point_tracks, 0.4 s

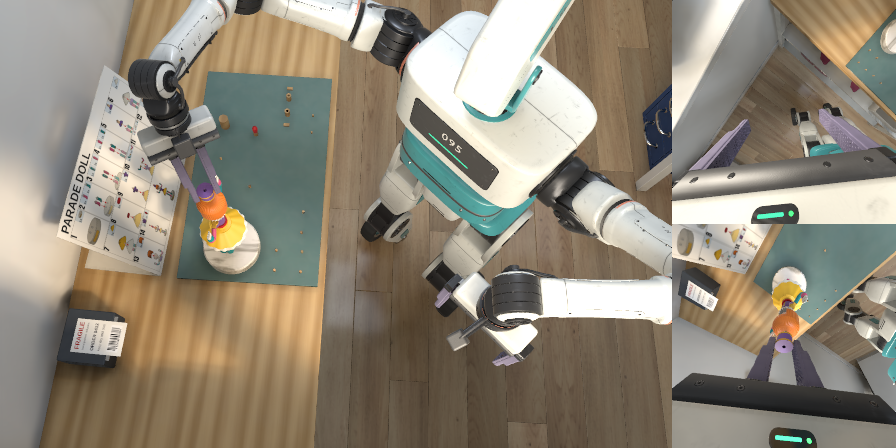R -254 -66 1138, 15 64 75, 90 -41 17, 32. L 237 185 1036, -2 33 94, -69 -69 23, 128. Base. Camera 1436, 2 -33 -94
0: (182.1, 142.8, 1.048)
1: (191.2, 194.5, 1.134)
2: (216.2, 183.7, 1.143)
10: (487.9, 315.3, 0.923)
11: (439.2, 297.8, 1.053)
12: (501.4, 359.4, 1.019)
base: (0.000, 0.000, 0.000)

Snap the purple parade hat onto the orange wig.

0: (184.8, 148.3, 1.068)
1: (201.1, 195.5, 1.156)
2: (210.6, 191.3, 1.160)
10: (487.9, 315.3, 0.923)
11: (439.2, 297.8, 1.053)
12: (501.5, 359.4, 1.019)
